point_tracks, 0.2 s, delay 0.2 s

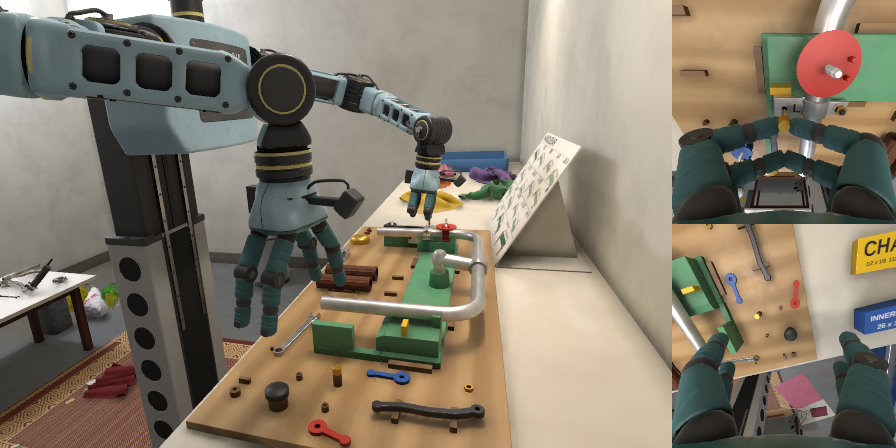R -47 80 476, 5 96 27, -54 25 -80, 112, tips 19 -66 131, 19 66 131, -19 66 131, -19 -66 131. L 207 -6 1028, -7 95 30, -31 27 -91, 6, tips 19 11 109, 19 -11 108, -19 -5 107, -19 6 107. Base. Camera 364, -6 -96 -26
0: (285.2, 189.3, 0.443)
1: (326.3, 272.7, 0.528)
2: (253.9, 318.0, 0.423)
3: (0.019, -0.066, 0.131)
4: (0.019, 0.066, 0.131)
5: (-0.019, 0.066, 0.131)
6: (-0.019, -0.066, 0.131)
10: (425.5, 172.5, 0.991)
11: (418.1, 221.9, 1.016)
12: (419.5, 219.1, 1.039)
13: (0.019, 0.011, 0.109)
14: (0.019, -0.011, 0.108)
15: (-0.019, -0.005, 0.107)
16: (-0.019, 0.006, 0.107)
base: (0.000, 0.000, 0.000)

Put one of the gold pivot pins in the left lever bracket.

0: (285.3, 189.4, 0.443)
1: (326.4, 272.7, 0.528)
2: (254.0, 318.1, 0.423)
10: (425.2, 175.6, 0.993)
11: (418.5, 224.5, 1.021)
12: (419.6, 222.3, 1.039)
13: (0.019, 0.005, 0.105)
14: (0.019, -0.002, 0.102)
15: (-0.019, 0.002, 0.103)
16: (-0.019, -0.001, 0.103)
